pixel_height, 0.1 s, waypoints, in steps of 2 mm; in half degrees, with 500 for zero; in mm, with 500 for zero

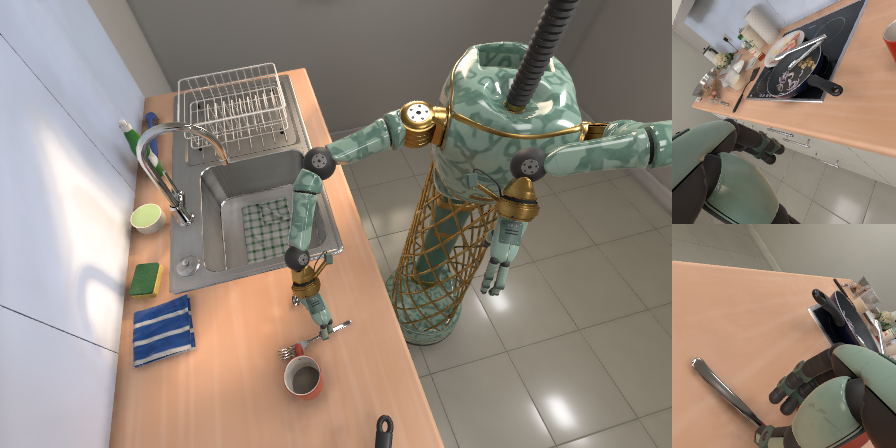R -70 823 254, -5 100 -8, 44 -5 -90, 20, tips 13 23 104, 18 56 106, 3 56 105. L 261 588 290, 0 100 0, 21 0 98, 81, tips 13 10 103, 18 -89 104, 3 -89 105. Camera 1771, -4 83 56, 100 4 0

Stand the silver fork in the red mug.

R323329466500501500501t500500500i500500500m500499500 L486265591500500500500
